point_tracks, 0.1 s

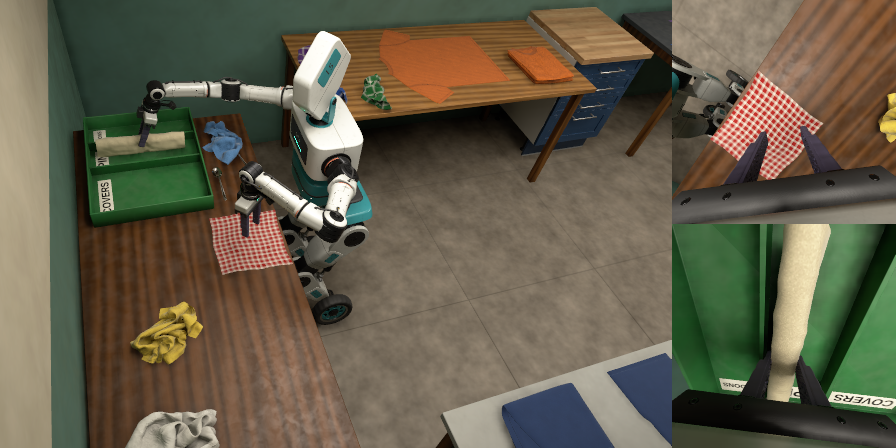R -824 -354 2244, -44 67 60, 30 74 -60, 39. L -299 10 1861, -12 66 74, -43 64 -64, 60. Base. Camera 1606, 12 -66 -74
0: (146.8, 117.0, 2.172)
1: (139.8, 134.9, 2.262)
2: (141.0, 143.8, 2.227)
10: (250.0, 202.5, 1.772)
11: (243.7, 233.4, 1.835)
12: (255.7, 218.7, 1.886)
base: (0.000, 0.000, 0.000)

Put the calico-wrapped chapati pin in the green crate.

0: (147.3, 118.9, 2.173)
1: (140.3, 137.5, 2.259)
2: (141.3, 144.9, 2.230)
10: (250.0, 202.5, 1.771)
11: (243.7, 233.3, 1.835)
12: (255.8, 218.6, 1.886)
base: (0.000, 0.000, 0.001)
